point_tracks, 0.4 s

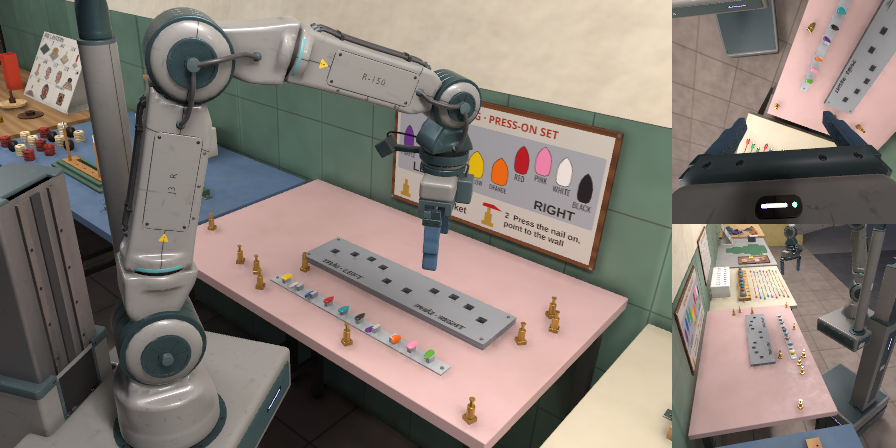R 153 29 966, -1 89 45, 29 -43 85, 110. Base. Camera 1581, 1 -89 -45
0: (441.7, 168.6, 0.911)
1: (428.3, 262.3, 0.910)
2: (441.6, 223.4, 1.021)
base: (0.000, 0.000, 0.000)

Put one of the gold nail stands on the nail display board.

0: (441.8, 168.6, 0.912)
1: (428.4, 262.4, 0.910)
2: (441.7, 223.5, 1.021)
base: (0.015, 0.002, 0.214)
